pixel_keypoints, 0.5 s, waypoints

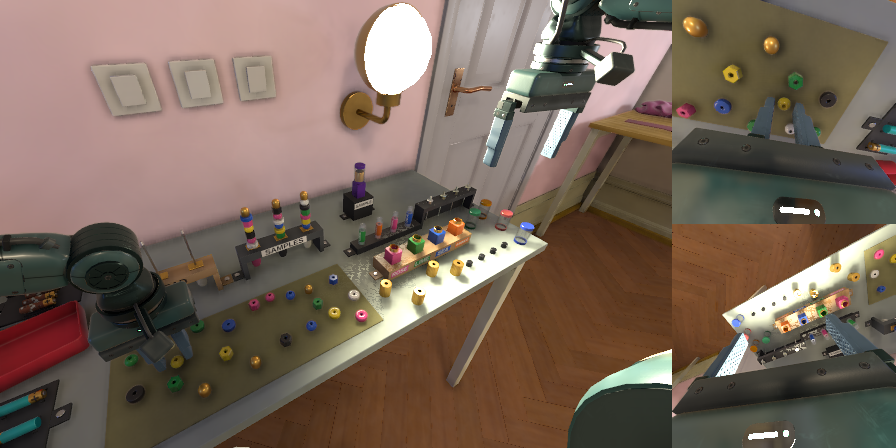R 303 -115 456, 0 81 59, -96 18 -24, 110. L -251 203 432, 0 80 60, -86 31 -41, 27. Base. Camera 1209, 0 -81 -59

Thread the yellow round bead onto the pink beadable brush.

R718270500 L309631518324712516357689515 B500500500
